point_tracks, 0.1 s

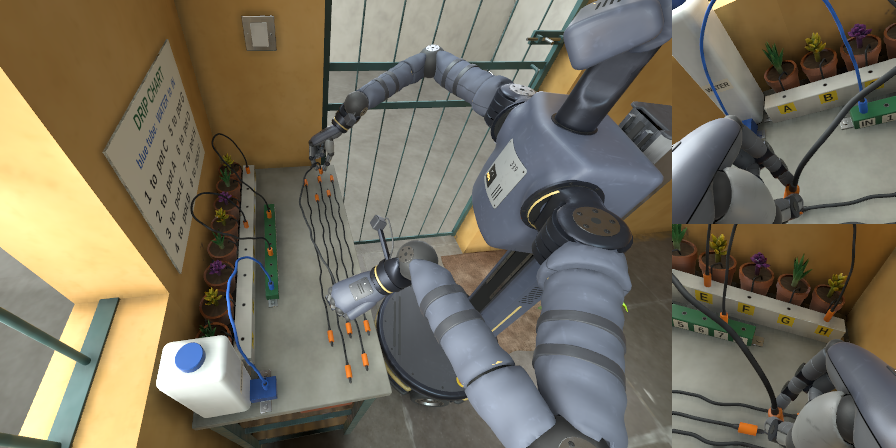R -50 -188 986, -4 87 50, -100 -4 0, 2, tips 16 35 124, 16 59 125, 6 45 62, -10 43 55, -22 42 51. L 6 171 674, -20 46 86, 90 -27 35, 2, tips 15 -35 124, 16 -58 126, 7 -45 63, -10 -43 56, -22 -42 51. Base. Camera 751, 6 -66 -75
0: (320.2, 128.5, 0.926)
1: (323.0, 166.0, 0.986)
2: (316.5, 165.7, 0.986)
3: (0.016, 0.035, 0.124)
4: (0.016, 0.059, 0.125)
5: (0.006, 0.045, 0.062)
6: (-0.010, 0.043, 0.055)
7: (-0.022, 0.042, 0.051)
10: (350.9, 283.6, 0.571)
11: (342.2, 297.1, 0.678)
12: (333.5, 300.6, 0.671)
13: (0.015, -0.035, 0.124)
14: (0.016, -0.058, 0.126)
15: (0.007, -0.045, 0.063)
16: (-0.010, -0.043, 0.056)
17: (-0.022, -0.042, 0.051)
base: (0.000, 0.000, 0.000)

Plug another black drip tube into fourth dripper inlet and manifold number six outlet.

0: (318.6, 122.1, 0.923)
1: (322.0, 161.3, 0.966)
2: (315.9, 161.2, 0.967)
3: (0.018, 0.046, 0.120)
4: (0.017, 0.047, 0.121)
5: (0.006, 0.044, 0.063)
6: (-0.011, 0.043, 0.055)
7: (-0.021, 0.042, 0.051)
10: (341.1, 266.3, 0.576)
11: (332.0, 275.8, 0.688)
12: (324.0, 279.2, 0.681)
13: (0.018, -0.049, 0.119)
14: (0.018, -0.044, 0.120)
16: (-0.011, -0.043, 0.055)
